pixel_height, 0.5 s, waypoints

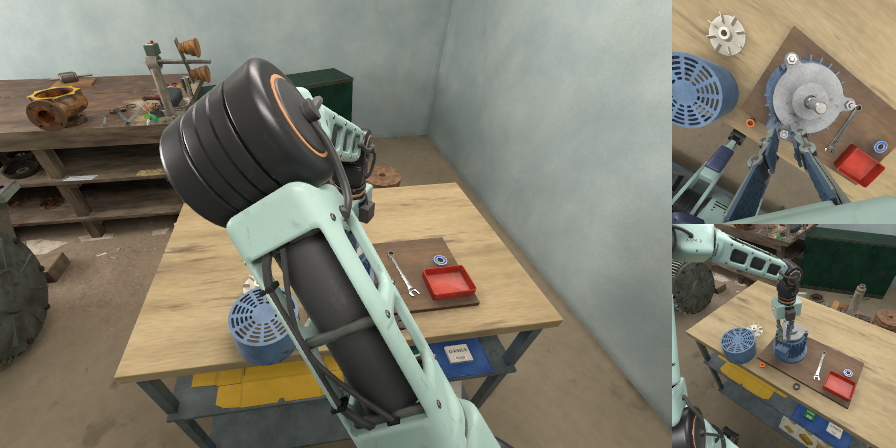R 29 532 510, 1 100 0, 52 0 85, 22. Base. Head -7 40. Camera 710, 0 65 76, 100 0 0

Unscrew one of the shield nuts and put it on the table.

R347254179500500500478 B500500500 E500499
